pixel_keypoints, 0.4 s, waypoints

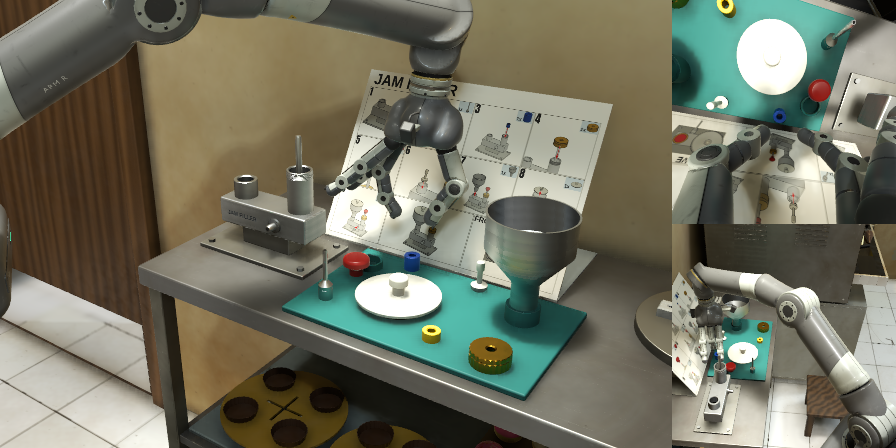R 119 -24 1144, -9 93 36, -90 -23 37, 36, tips 0 -31 176, 30 124 157, 0 29 178, -30 119 162. Base. Camera 562, -1 -91 -41

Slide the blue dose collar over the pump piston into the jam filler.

R585377506594496504557484505t500500499i500500500m500500500r500506495 B500500500
